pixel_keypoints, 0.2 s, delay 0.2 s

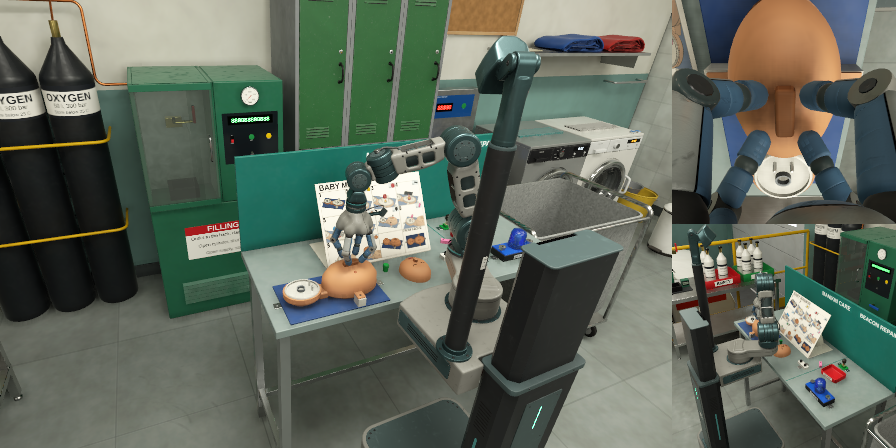R 50 97 1311, -5 88 47, -36 42 -83, 42, tips 0 -31 157, 30 0 157, 0 30 157, -30 0 157. Base. Camera 836, 5 -88 -47

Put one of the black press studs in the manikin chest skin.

R545482534544526532535540530t500500500i500500500m500500501r499500500 B500500500
